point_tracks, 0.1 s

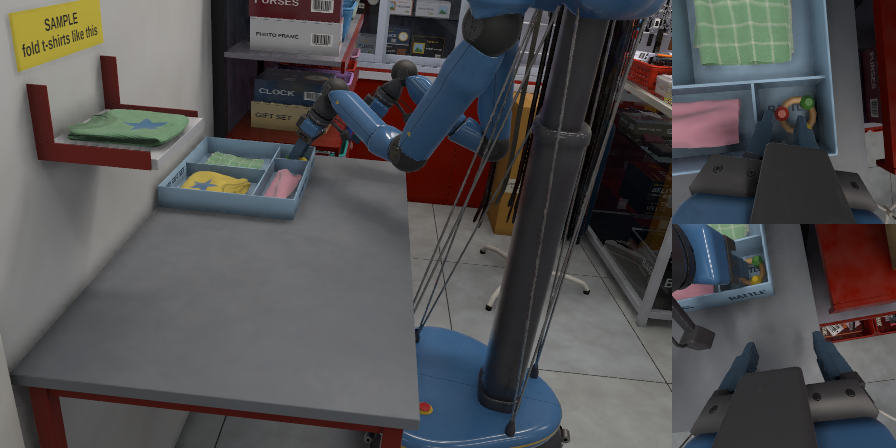R 63 -268 1767, -58 71 40, 9 -43 90, 79. L -113 -203 1728, -50 70 51, 34 -38 86, 32. Base. Camera 1443, 7 -90 -43
0: (381.0, 100.9, 1.720)
1: (355.3, 137.8, 1.723)
2: (357.2, 128.1, 1.812)
10: (316.1, 120.8, 1.666)
11: (299.7, 150.7, 1.750)
12: (292.5, 155.8, 1.706)
base: (0.000, 0.000, 0.000)

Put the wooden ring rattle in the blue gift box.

0: (381.0, 100.9, 1.719)
1: (355.3, 137.8, 1.723)
2: (357.2, 128.1, 1.811)
10: (317.8, 115.2, 1.658)
11: (301.4, 145.4, 1.743)
12: (293.8, 150.6, 1.696)
